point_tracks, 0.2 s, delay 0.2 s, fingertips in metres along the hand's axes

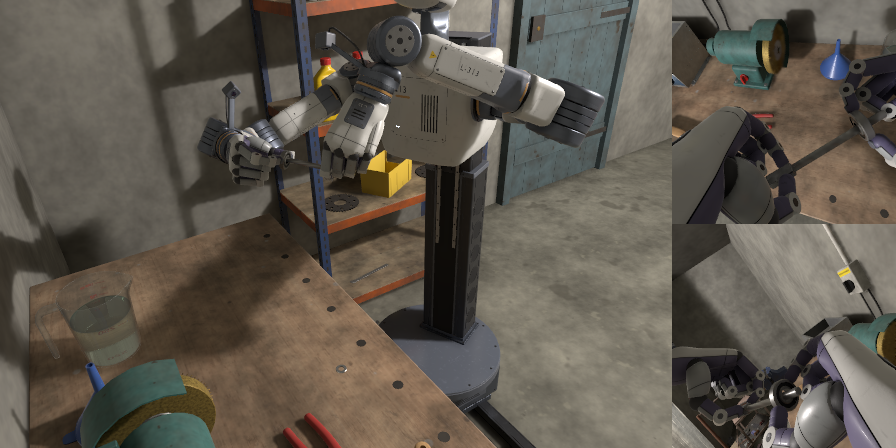R -79 -105 834, 93 25 -25, -31 25 -92, 16, tips 17 25 107, 17 67 108, 6 45 63, -10 42 56, -22 42 51. L -2 -82 817, -16 65 74, 41 -64 65, 2, tips 18 -33 107, 19 -55 110, 6 -45 62, -10 -43 56, -22 -42 51. Base. Camera 1015, -7 -87 -49
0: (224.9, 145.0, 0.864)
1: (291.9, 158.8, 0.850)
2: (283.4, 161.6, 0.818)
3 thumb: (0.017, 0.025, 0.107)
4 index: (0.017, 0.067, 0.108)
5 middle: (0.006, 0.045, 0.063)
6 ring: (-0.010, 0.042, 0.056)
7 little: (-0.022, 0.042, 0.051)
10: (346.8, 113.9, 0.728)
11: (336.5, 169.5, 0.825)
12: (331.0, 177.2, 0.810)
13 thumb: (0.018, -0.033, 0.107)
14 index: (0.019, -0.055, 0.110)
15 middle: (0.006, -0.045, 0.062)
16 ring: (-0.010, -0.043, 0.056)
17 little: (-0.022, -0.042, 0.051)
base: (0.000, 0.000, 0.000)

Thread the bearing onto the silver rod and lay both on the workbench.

0: (230.5, 146.3, 0.862)
1: (296.1, 160.8, 0.841)
2: (291.3, 162.4, 0.822)
3 thumb: (0.018, 0.037, 0.101)
4 index: (0.020, 0.053, 0.102)
5 middle: (0.006, 0.044, 0.063)
7 little: (-0.021, 0.042, 0.051)
10: (347.0, 113.8, 0.728)
11: (336.4, 169.7, 0.824)
12: (331.4, 176.7, 0.811)
13 thumb: (0.019, -0.051, 0.095)
14 index: (0.024, -0.034, 0.093)
16 ring: (-0.011, -0.043, 0.056)
17 little: (-0.021, -0.042, 0.051)
